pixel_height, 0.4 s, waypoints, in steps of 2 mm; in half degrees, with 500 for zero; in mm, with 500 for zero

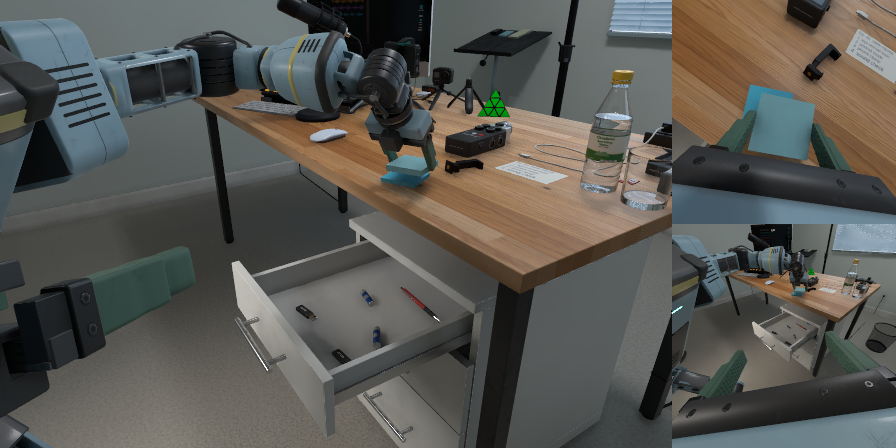R -142 130 206, 22 30 93, 97 -21 -16, 110. L 140 291 889, 33 82 46, 81 0 -58, 75. Camera 1085, -1 43 90, 100 3 0

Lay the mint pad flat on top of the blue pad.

R068285478 L408160394500499500490
